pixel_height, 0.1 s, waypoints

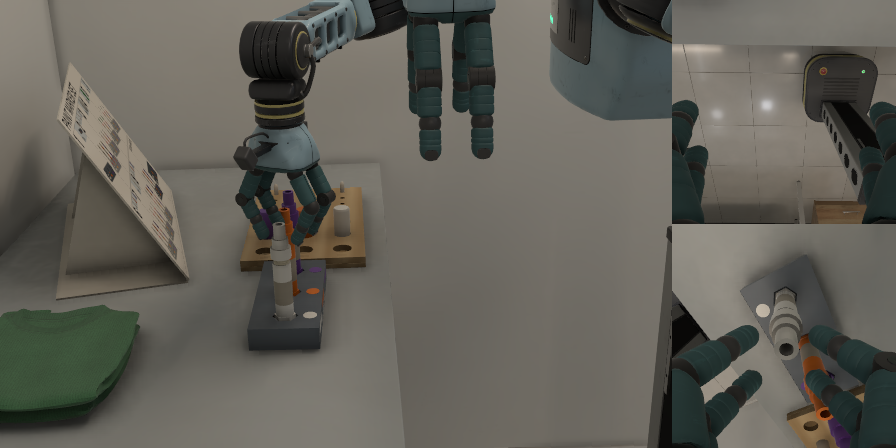R -78 411 1043, 0 100 0, -89 0 47, 33, tips 19 -24 131, 19 24 131, -19 24 131, -19 -25 131. L 80 183 685, 0 100 0, 2 0 100, 112, tips 19 66 131, 19 -66 131, -19 -66 131, -19 66 131. Base. Camera 560, -2 37 93, 100 4 0

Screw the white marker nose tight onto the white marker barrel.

R277237134500413500500t500500500i500500500m500498499r500500500 L446116377500500500500 B500500500
